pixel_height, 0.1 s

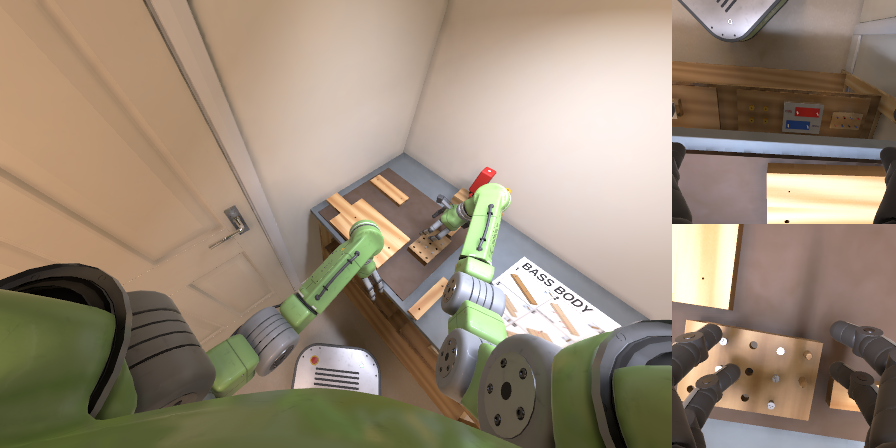R 370 718 463, -25 94 25, 64 -3 77, 82, tips 18 -55 147, 18 43 147, -18 46 147, -18 -46 147. L 73 736 276, 0 100 0, -66 0 75, 126, tips 19 87 138, 18 -87 139, -18 -87 138, -18 87 138. Base. Camera 811, 0 83 55, 100 0 0

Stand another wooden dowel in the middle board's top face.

R437225090501520505481t500509500i500488500m500488500r500512500 L357274075t500500500i500501499m500500500r500500500 B500500500
